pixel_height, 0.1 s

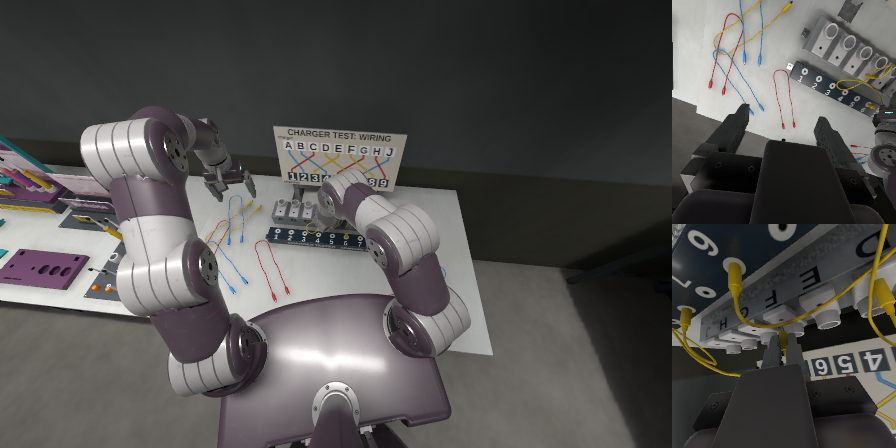R 45 784 538, 37 71 60, -86 1 52, 11. L -317 571 465, 0 100 0, 99 0 15, 94. Base. Camera 906, 0 85 53, 100 0 0

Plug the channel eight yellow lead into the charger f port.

R346213118500500500489 B500500500
